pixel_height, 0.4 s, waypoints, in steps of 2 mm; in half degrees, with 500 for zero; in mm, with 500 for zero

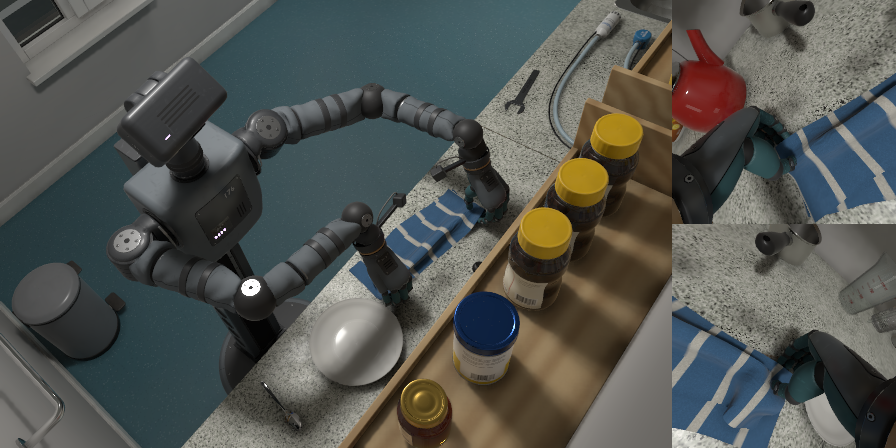R -38 1178 640, -12 98 15, 64 20 -75, 26, tips 15 26 124, 21 67 125, 4 67 125, -13 68 121, -27 70 109. L 168 1178 816, -16 97 18, -63 -24 74, 26, tips 15 -26 124, 21 -68 125, 4 -68 125, -13 -68 121, -28 -70 109. Camera 2136, -11 82 56, 99 14 0

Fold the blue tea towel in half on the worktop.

R392284476500500500497t500502500i500498500m500497500r500497500l500497500 L476212477500500500497t500498500i500503500m500502500r500502500l500503500
